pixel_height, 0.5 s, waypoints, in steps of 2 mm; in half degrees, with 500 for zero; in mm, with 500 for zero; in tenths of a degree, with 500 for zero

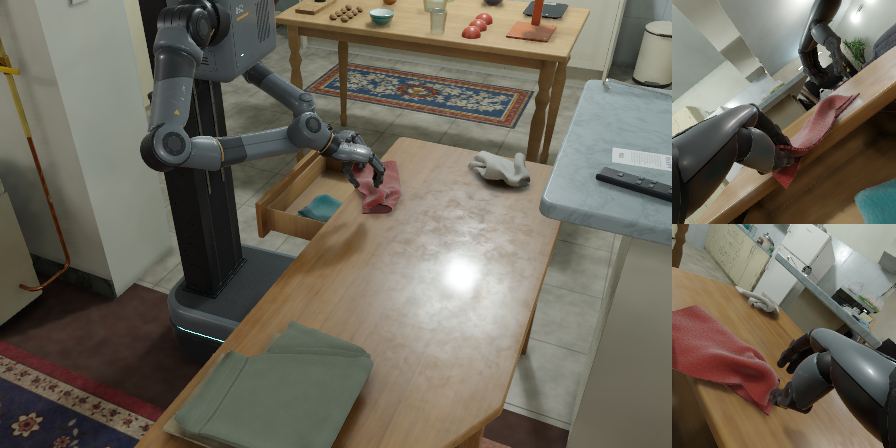R 66 851 1433, 25 97 2, 97 -25 5, 34, tips 16 22 124, 26 72 125, 6 73 125, -15 73 121. L 54 914 1627, 55 74 -38, -62 67 41, 0, tips 16 -39 124, 24 -53 126, 6 -51 126, -13 -48 121. Base. Camera 1657, -1 57 82, 100 1 0

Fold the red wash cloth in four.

R365179403500500500501t500500500i501500500m500500500r500500500 L359155387504498506500t506463481i498521489m500512493r499500500 B500500500
